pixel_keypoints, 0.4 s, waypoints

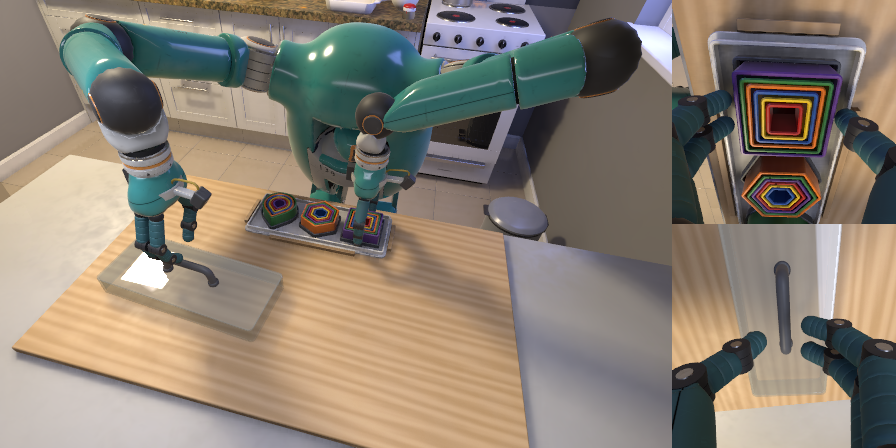R -247 30 588, -4 73 69, -32 64 -70, 27, tips 0 -23 146, 12 21 147, -12 21 147. L 55 -5 766, -5 72 69, -25 66 -71, 81, tips 0 50 146, 12 -48 147, -12 -48 147. Base. Camera 1424, 4 -73 -68

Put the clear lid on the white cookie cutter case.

R321436500353512503333545497t500500500i500500500m500500500 L538404464526507463535455472t500500500i500500500m500500500 B500500500
